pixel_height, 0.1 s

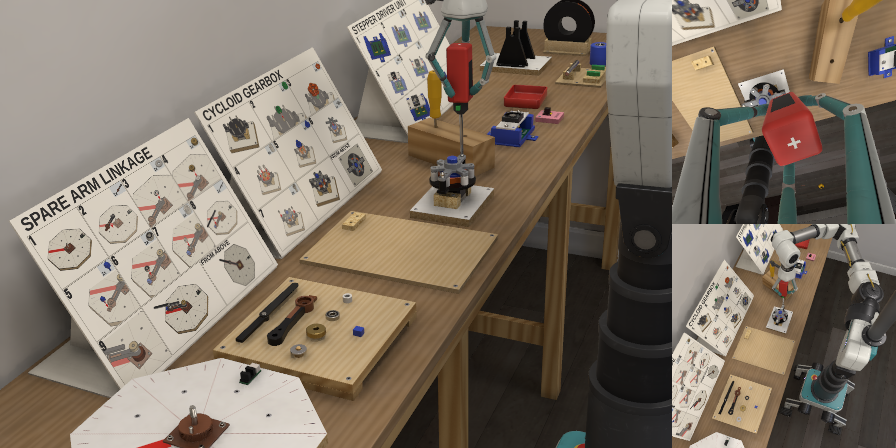R 209 557 1661, 0 100 2, 96 -1 29, 38, tips 0 -26 197, 33 9 199, -4 15 197. Camera 770, -3 44 90, 100 6 0

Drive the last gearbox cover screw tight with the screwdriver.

R464089213501484500497t502531490i432488468m514456482
